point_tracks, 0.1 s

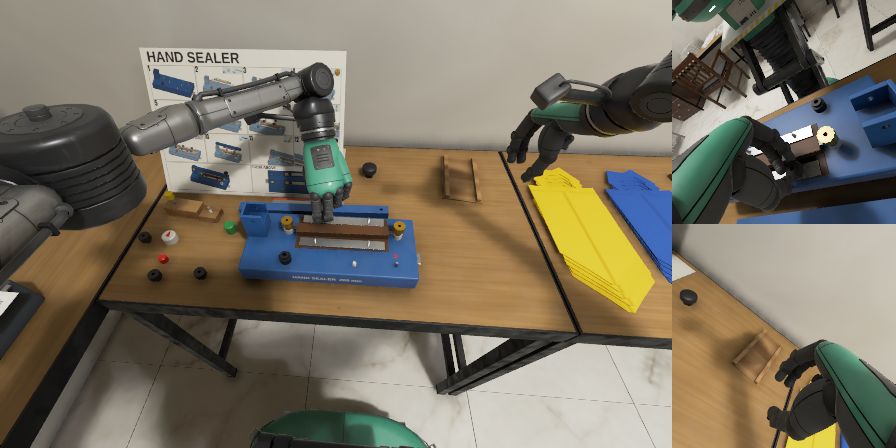R 315 -99 479, 1 61 79, 5 -79 61, 31, tips 15 24 124, 23 69 125, 6 70 125, -10 40 66, -21 39 60. L -29 -24 550, 2 61 79, -22 -77 60, 7, tips 10 -35 123, 24 -61 125, 6 -53 122, -10 -42 56, -22 -42 51. Base. Head 4 43. Camera 494, -1 -61 -79
0: (566.9, 95.3, 0.384)
1: (527.1, 174.5, 0.464)
2: (516.6, 154.4, 0.495)
3: (0.015, 0.024, 0.124)
4: (0.023, 0.069, 0.125)
5: (0.006, 0.070, 0.125)
6: (-0.010, 0.040, 0.066)
7: (-0.021, 0.039, 0.060)
10: (315.1, 162.3, 0.456)
11: (318.6, 205.6, 0.559)
12: (321.3, 216.1, 0.542)
13: (0.010, -0.035, 0.123)
14: (0.024, -0.061, 0.125)
15: (0.006, -0.053, 0.122)
16: (-0.010, -0.042, 0.056)
17: (-0.022, -0.042, 0.051)
base: (0.000, 0.000, 0.000)
head: (0.077, 0.746)

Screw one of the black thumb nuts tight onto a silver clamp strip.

0: (567.0, 95.4, 0.384)
1: (527.2, 174.7, 0.463)
2: (516.6, 154.4, 0.494)
3: (0.015, 0.023, 0.124)
4: (0.023, 0.070, 0.125)
10: (313.2, 162.3, 0.455)
11: (316.9, 206.6, 0.556)
12: (318.7, 214.3, 0.544)
13: (0.016, -0.052, 0.117)
14: (0.022, -0.048, 0.121)
15: (0.006, -0.050, 0.120)
